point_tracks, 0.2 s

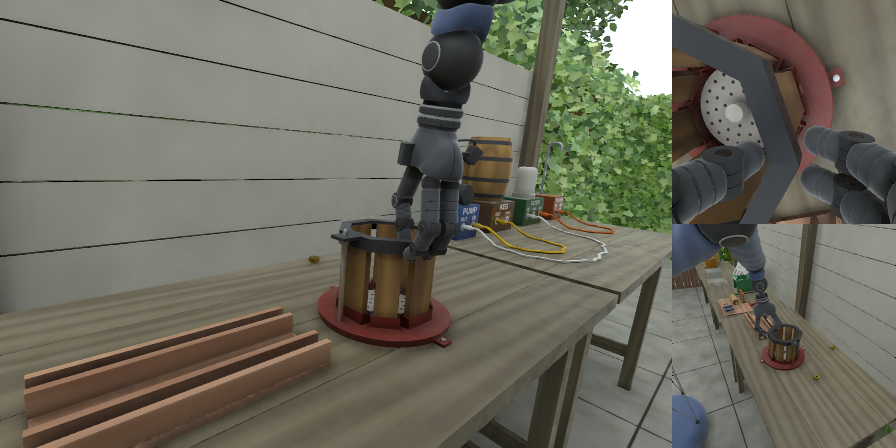R 122 28 561, -11 93 36, 28 38 -88, 26, tips 0 -26 176, 15 23 178, -15 24 178. Base. Camera 297, 6 -98 -20
0: (428.0, 166.1, 0.518)
1: (405.5, 234.6, 0.582)
2: (419.3, 247.0, 0.541)
3: (0.000, -0.026, 0.176)
4: (0.015, 0.023, 0.178)
5: (-0.015, 0.024, 0.178)
base: (0.000, 0.000, 0.000)

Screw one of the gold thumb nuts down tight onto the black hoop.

0: (428.4, 163.5, 0.516)
1: (405.8, 232.4, 0.580)
2: (419.7, 244.7, 0.539)
5: (-0.015, 0.023, 0.178)
